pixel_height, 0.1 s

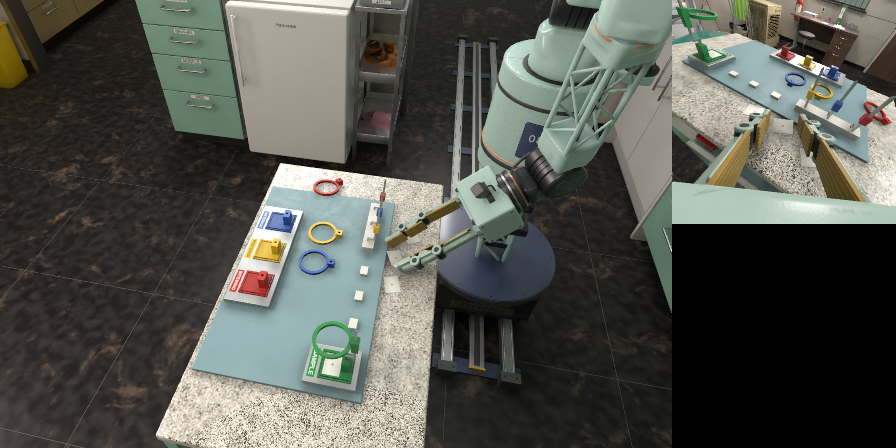R 141 758 636, -82 55 -14, -21 -7 97, 55. Base. Camera 788, 0 73 69, 100 0 0

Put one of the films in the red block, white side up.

R401250030500500500482 B500500500
